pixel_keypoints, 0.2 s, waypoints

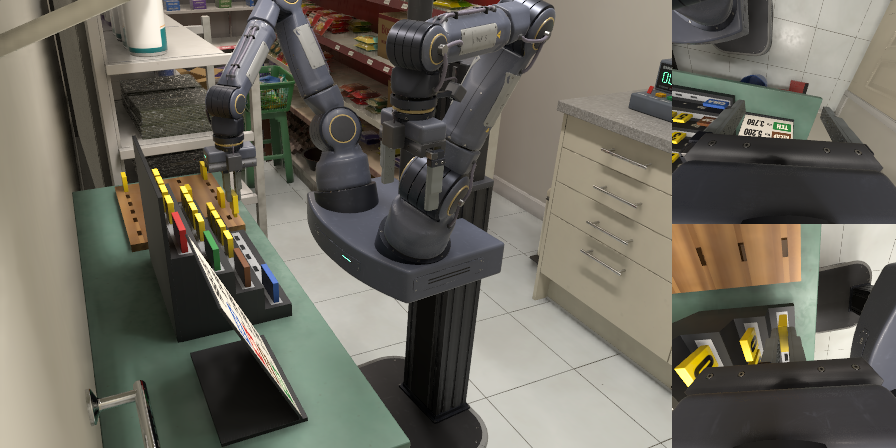R -241 -67 1454, 0 89 45, 92 -18 35, 11. L 116 -57 991, 0 89 45, 49 39 -78, 110. Base. Camera 724, 0 -89 -45

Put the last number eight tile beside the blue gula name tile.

R404413444404489447411487445 L575337500 B500500500
